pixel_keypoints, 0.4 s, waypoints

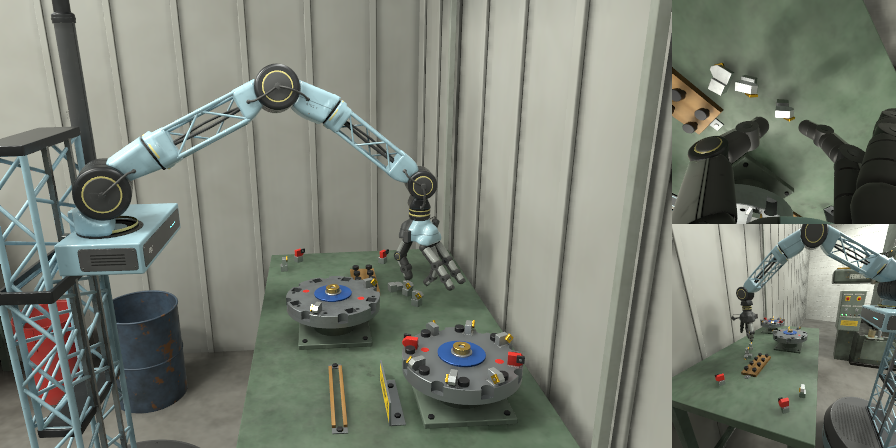R 238 150 1629, 2 95 30, 74 19 -65, 40, tips 0 -33 176, 30 123 159, 0 31 178, -30 124 157. Base. Camera 1595, -3 -95 -31

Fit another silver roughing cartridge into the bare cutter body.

R581536506573590505588596508t500501500i500502499m500499500r500500500 B500500500
